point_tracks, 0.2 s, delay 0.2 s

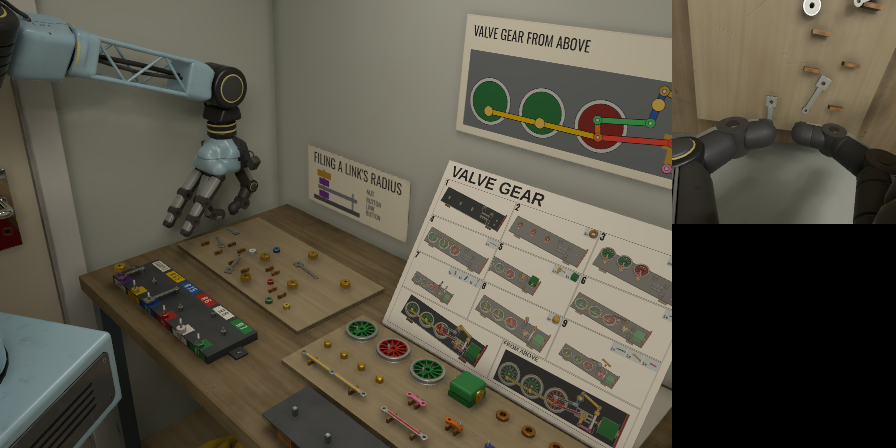R -236 -21 1305, -2 91 41, -67 30 -69, 13, tips 0 -19 158, 30 125 157, 0 17 160, -30 124 157. Base. Camera 612, 1 -90 -44
0: (222.8, 160.2, 1.255)
1: (231.8, 211.1, 1.316)
2: (219.9, 215.4, 1.293)
3: (0.000, -0.019, 0.158)
4: (0.030, 0.125, 0.157)
5: (0.000, 0.017, 0.160)
6: (-0.030, 0.124, 0.157)
base: (0.000, 0.000, 0.000)

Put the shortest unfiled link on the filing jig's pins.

0: (226.8, 169.8, 1.281)
1: (236.7, 218.8, 1.343)
2: (224.3, 223.0, 1.322)
